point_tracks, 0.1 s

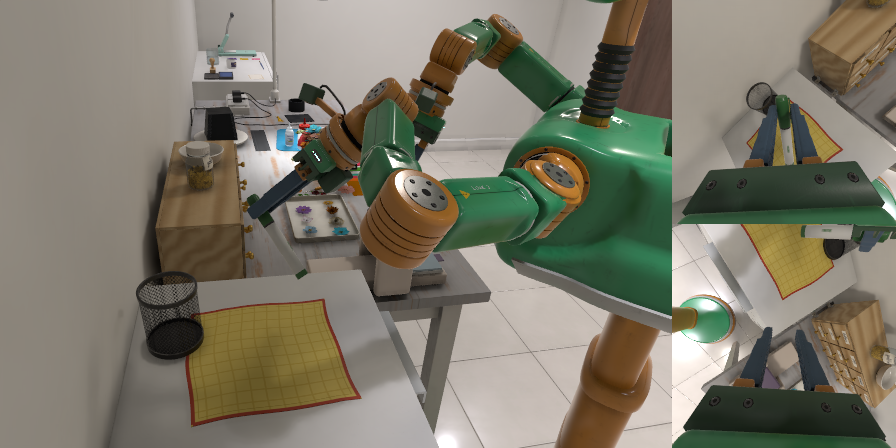R 72 -59 791, -43 85 30, -86 -49 15, 34. L -104 -22 696, -75 53 40, 37 -16 91, 19. Camera 523, 5 -87 -49
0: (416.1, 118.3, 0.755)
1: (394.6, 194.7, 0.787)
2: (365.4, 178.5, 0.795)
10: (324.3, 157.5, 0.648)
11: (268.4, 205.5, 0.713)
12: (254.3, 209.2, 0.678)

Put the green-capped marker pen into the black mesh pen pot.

0: (411.6, 124.6, 0.760)
1: (387.4, 199.8, 0.787)
2: (360.8, 183.6, 0.799)
10: (318.0, 157.9, 0.644)
11: (255.2, 204.5, 0.697)
12: (248.4, 206.7, 0.678)
